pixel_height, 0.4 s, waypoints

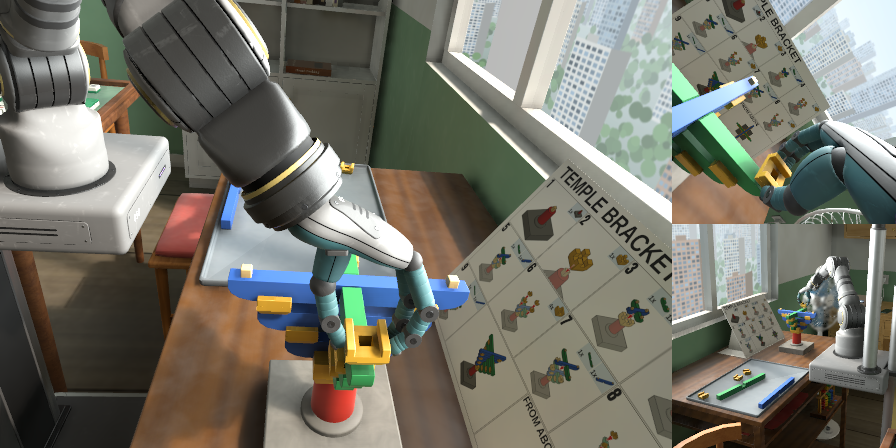R 46 247 260, 6 98 -18, 100 -6 3, 28, tips 13 21 104, 20 60 106, 6 61 105. Base. Camera 493, 5 51 86, 100 -10 0

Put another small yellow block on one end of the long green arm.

R363337243500500500485t501510498i499495499m500495498 B500500500
